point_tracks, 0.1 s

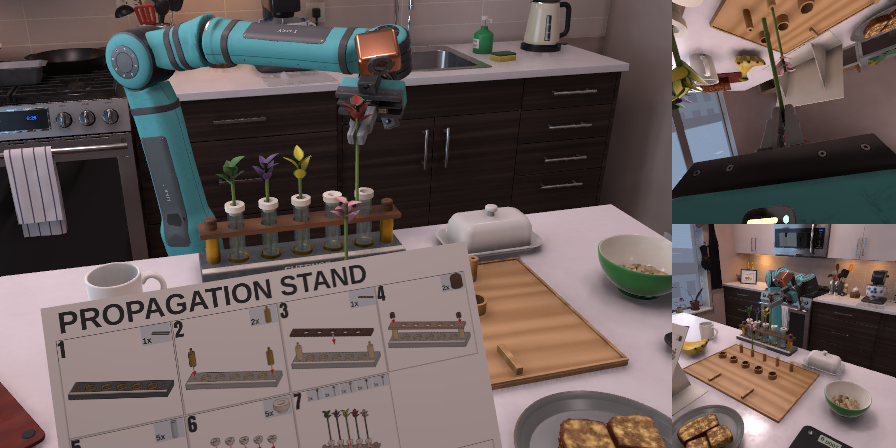R 34 -143 1087, -27 75 -61, 95 12 -28, 5. Camera 582, -1 -91 -42
0: (373.9, 88.0, 1.160)
1: (348.9, 133.6, 1.091)
2: (363.6, 134.9, 1.084)

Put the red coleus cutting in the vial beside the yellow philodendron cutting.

0: (346.6, 74.9, 1.206)
1: (325.3, 118.6, 1.134)
2: (340.1, 119.5, 1.129)
